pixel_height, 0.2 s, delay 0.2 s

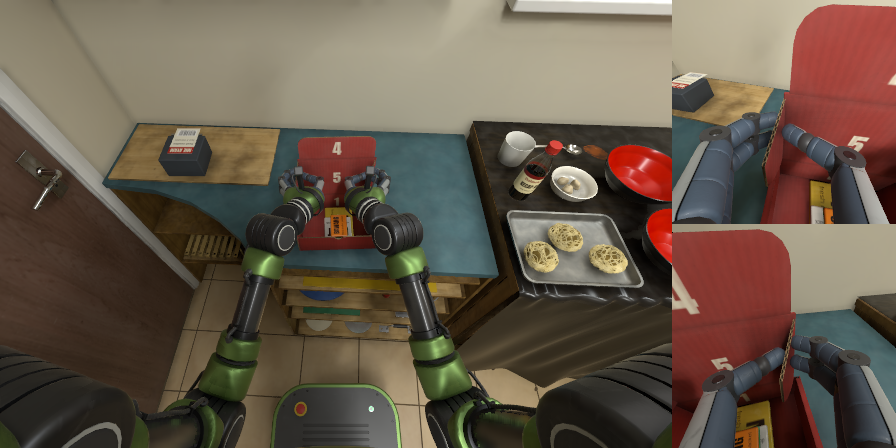R 81 595 525, 15 34 93, 99 -5 -14, 4, tips 0 -7 139, 12 15 144, -12 13 143. L -90 596 525, -16 34 93, 99 5 15, 3, tips 0 6 139, 12 -13 143, -12 -14 143. Base. Head 0 57. Camera 778, 0 84 54, 100 0 0

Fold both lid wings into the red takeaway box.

R367181176500498500496t500510497i500484496m500489498 L300182175500502499497t500490497i500515496m500513497 B500500500
